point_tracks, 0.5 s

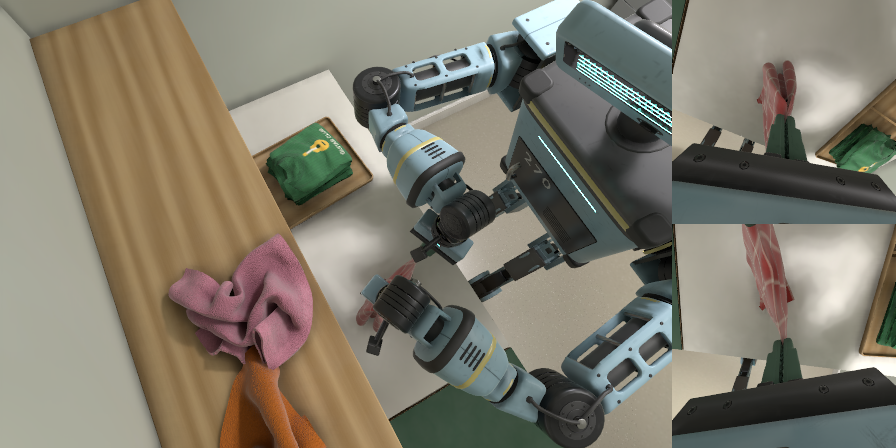R 198 63 848, -15 38 91, -77 -62 13, 2. L 103 167 810, -1 18 98, -77 -62 11, 2. Base. Camera 1044, 0 -35 -94
0: (445.1, 231.8, 0.738)
1: (426.7, 253.7, 0.847)
2: (418.9, 247.6, 0.849)
10: (391.7, 301.7, 0.692)
11: (378.9, 297.2, 0.811)
12: (387.0, 303.8, 0.808)
base: (0.000, 0.000, 0.000)

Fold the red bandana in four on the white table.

0: (435.7, 231.0, 0.738)
1: (414.8, 251.6, 0.846)
2: (407.1, 247.3, 0.846)
10: (398.9, 312.5, 0.685)
11: (378.7, 305.0, 0.802)
12: (387.0, 309.5, 0.803)
